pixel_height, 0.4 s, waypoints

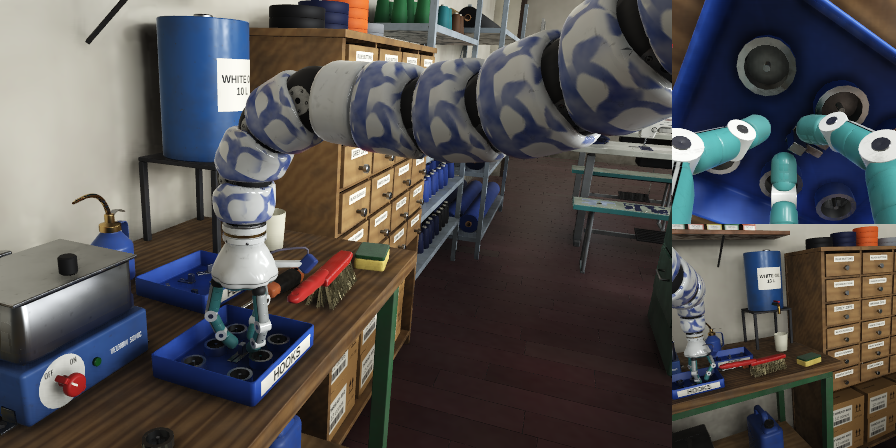R -117 386 709, 0 100 0, -37 0 -93, 21, tips 0 -19 147, 16 9 147, -16 9 147. Camera 412, 1 28 96, 100 -4 0

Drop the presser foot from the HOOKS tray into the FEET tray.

R245337026500500500489t500505500i495497500m505497500
